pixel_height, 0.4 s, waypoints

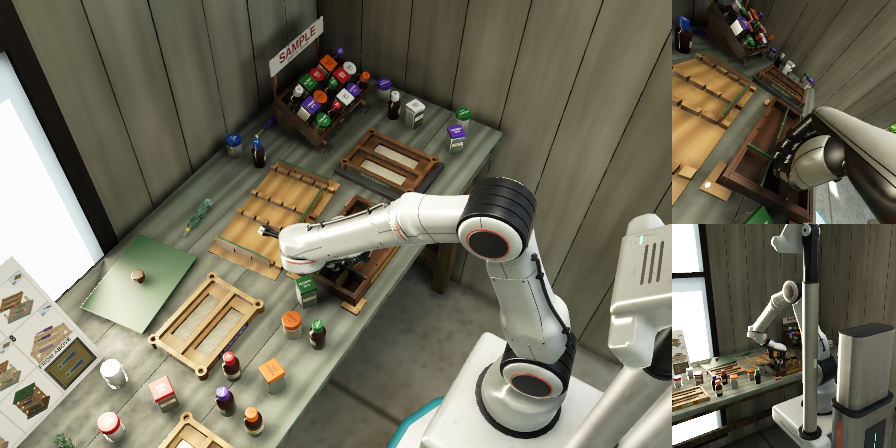R -3 1240 872, 3 100 7, 58 -8 81, 0, tips 22 58 176, 34 76 178, 9 78 177, -14 61 80, -31 59 73. Base. Camera 1288, -1 78 62, 100 1 0

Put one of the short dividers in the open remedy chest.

R337261048500500500504t500497500i499502500m500503500r500500500l501500500 B500500500
